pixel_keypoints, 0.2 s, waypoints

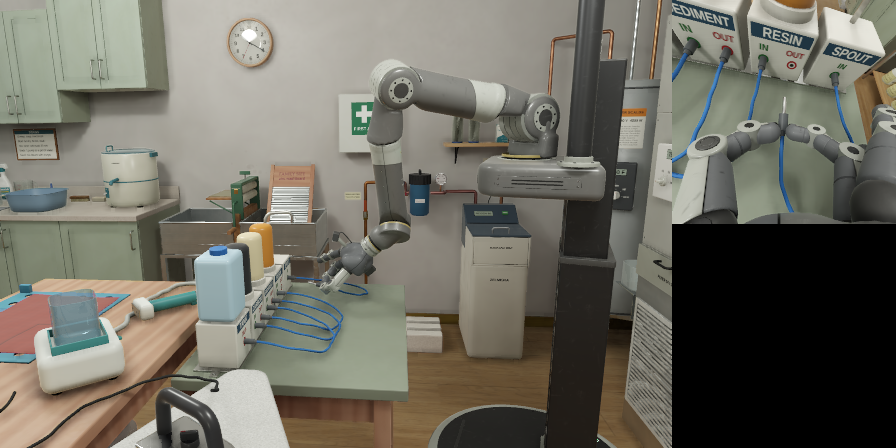R -38 179 1473, -73 62 30, 6 -37 93, 6, tips 0 -17 158, 30 116 164, 0 12 161, -30 115 164. Camera 1276, -2 -98 -21

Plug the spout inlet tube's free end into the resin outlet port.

R503557503475595512476591506t500503499i500500500m500495497r500500500
